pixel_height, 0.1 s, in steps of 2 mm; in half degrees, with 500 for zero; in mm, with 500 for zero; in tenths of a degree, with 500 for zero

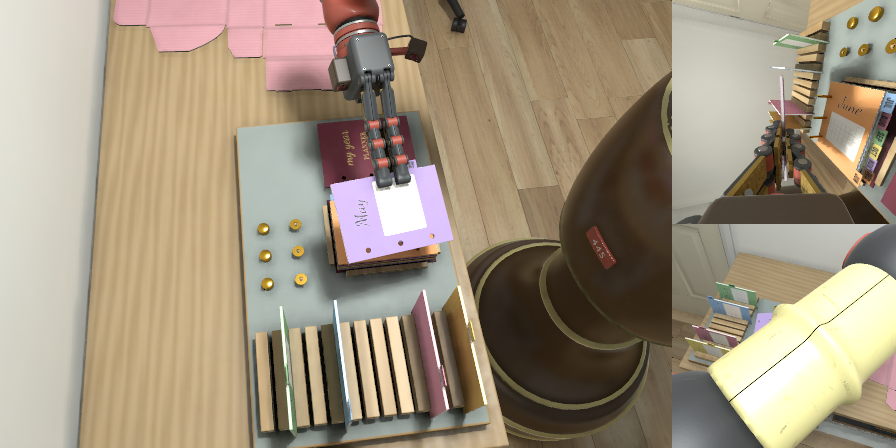R 81 625 368, 22 31 -92, -19 94 27, 3. Base. Camera 1555, 1 91 42, 100 -1 0

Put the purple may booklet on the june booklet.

R388168455492511489497 B500500500
